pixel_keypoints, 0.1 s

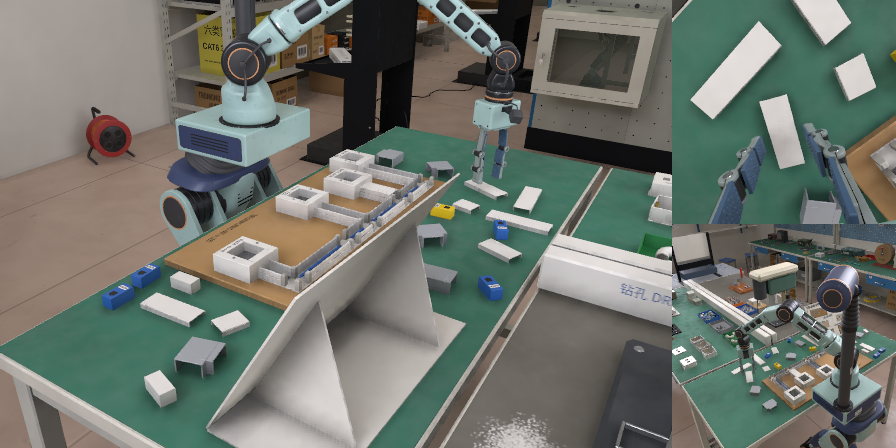R 377 -128 1530, -2 89 45, -84 23 -50, 55. Base. Camera 613, 2 -89 -45

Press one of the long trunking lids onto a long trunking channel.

R655365507659429506638438507 B500500500
